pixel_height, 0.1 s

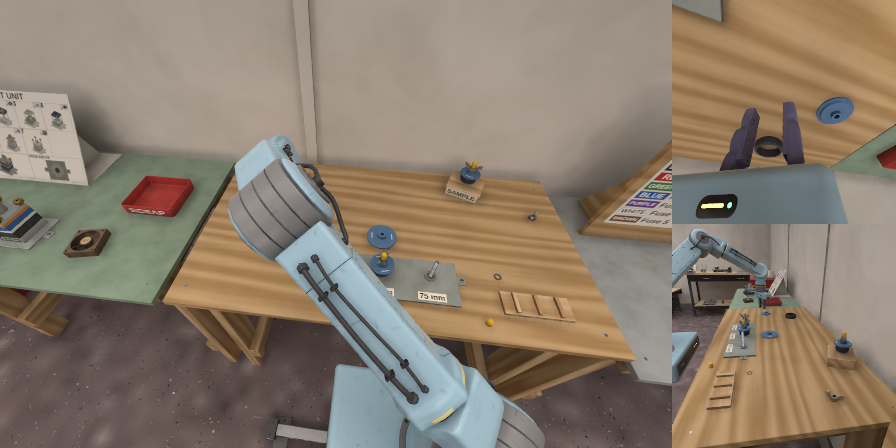R -133 566 516, 0 100 -2, -92 -1 -39, 29. Base. Camera 653, 0 76 66, 100 0 0

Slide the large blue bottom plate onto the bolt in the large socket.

R269212083501487501500 B500500500
